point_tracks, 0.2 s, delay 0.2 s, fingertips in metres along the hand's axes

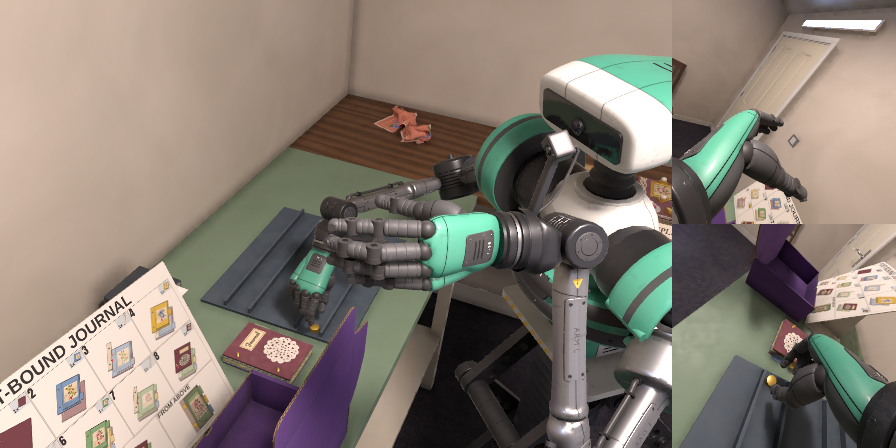R -41 188 1365, -6 83 56, -45 48 -75, 17, tips 15 24 125, 15 69 125, 6 44 74, -10 40 66, -21 40 60. L 29 -8 675, -90 -20 39, 44 -28 86, 96, tips 15 12 123, 21 -106 124, 4 -106 125, -13 -107 122, -28 -104 102. Base. Camera 979, 6 -83 -56
0: (318.4, 267.7, 1.298)
1: (319.7, 307.8, 1.379)
2: (311.3, 318.1, 1.351)
3 thumb: (0.015, 0.024, 0.125)
4 index: (0.015, 0.069, 0.125)
5 middle: (0.006, 0.044, 0.074)
6 ring: (-0.010, 0.040, 0.066)
7 little: (-0.021, 0.040, 0.060)
10: (477.0, 240.0, 0.628)
11: (383.9, 201.5, 0.725)
12: (338.6, 231.6, 0.626)
13 thumb: (0.015, 0.012, 0.123)
14 index: (0.021, -0.106, 0.124)
15 middle: (0.004, -0.106, 0.125)
16 ring: (-0.013, -0.107, 0.122)
17 little: (-0.028, -0.104, 0.102)
base: (0.000, 0.000, 0.000)

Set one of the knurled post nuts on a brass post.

0: (317.4, 277.3, 1.312)
1: (318.6, 316.5, 1.393)
2: (310.4, 326.7, 1.366)
3 thumb: (0.015, 0.025, 0.125)
4 index: (0.016, 0.070, 0.125)
6 ring: (-0.010, 0.040, 0.065)
